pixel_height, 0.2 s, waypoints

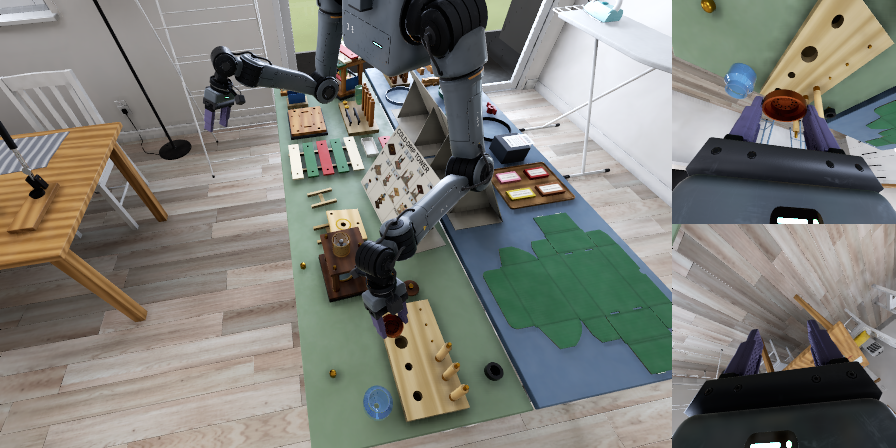R -431 603 931, -37 91 -19, -36 -33 -87, 64. L 114 764 287, 23 91 -35, 84 0 54, 57. Base. Camera 974, -3 78 62, 100 3 0

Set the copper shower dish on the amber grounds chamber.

R216124371 L391323210500500500490 B469544532
